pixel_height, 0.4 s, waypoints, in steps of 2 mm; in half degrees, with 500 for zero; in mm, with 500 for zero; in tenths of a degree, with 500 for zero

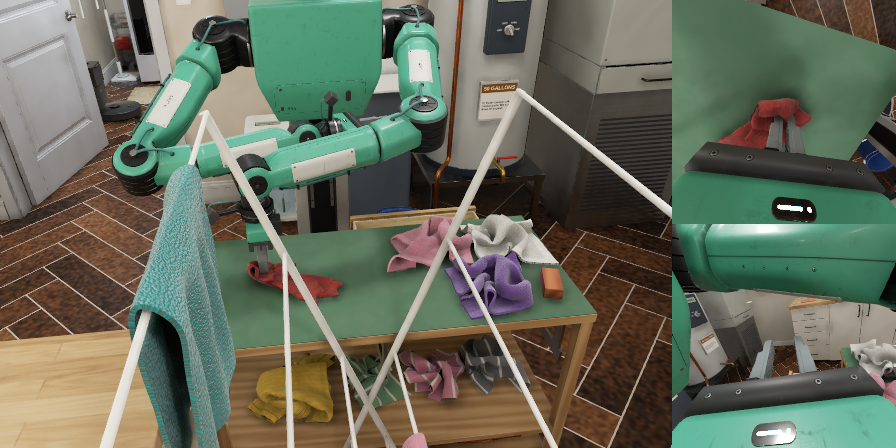R 104 482 1237, 95 0 31, 31 1 -95, 30. L -177 662 918, -1 100 1, -17 -1 99, 5. Base. Camera 1531, -2 53 85, 100 4 0

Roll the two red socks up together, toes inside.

R385122524500500500500 L259264434500500500527
